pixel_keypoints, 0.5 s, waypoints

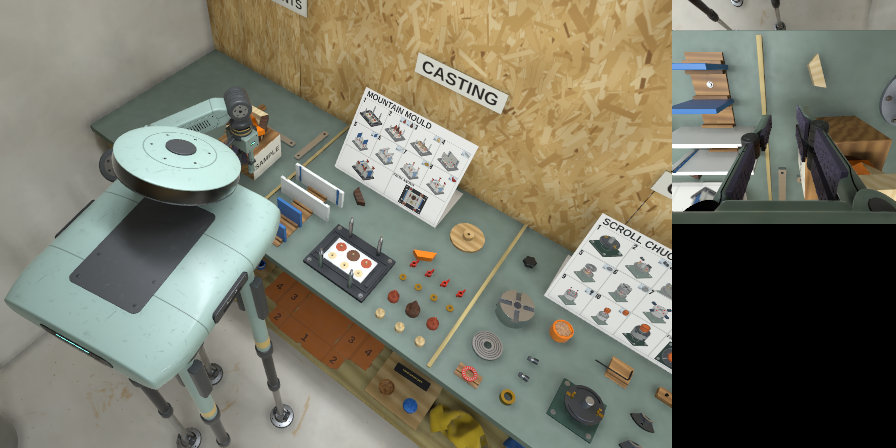R -281 -186 1561, -5 59 81, -78 -53 33, 31. Base. Camera 1318, 5 -59 -81

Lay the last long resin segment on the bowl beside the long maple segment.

R406369501416416500404404500 B487442500
